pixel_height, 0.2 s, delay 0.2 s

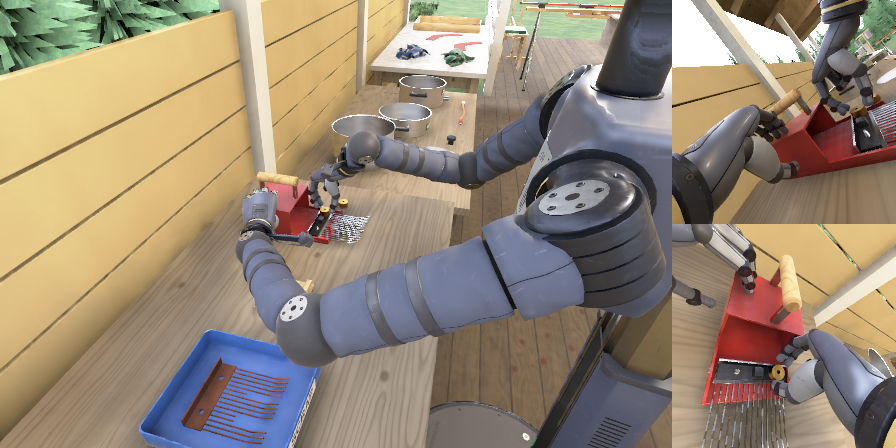R -31 581 916, -2 100 2, -75 -3 66, 30, tips 14 24 124, 24 68 125, 6 69 125, -10 41 57, -22 41 52. L -159 561 845, -5 69 72, 4 72 -69, 48, tips 15 -15 124, 21 -78 125, 4 -78 125, -13 -79 122, -28 -81 110. Base. Camera 628, 0 57 82, 100 0 0

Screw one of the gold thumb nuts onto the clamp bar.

R323205047499400500503t501498500i500503500m500502500r500499507l501499505 L271219051496500499485t500500500i499501501m501520496r500500500l500500500 B500500500
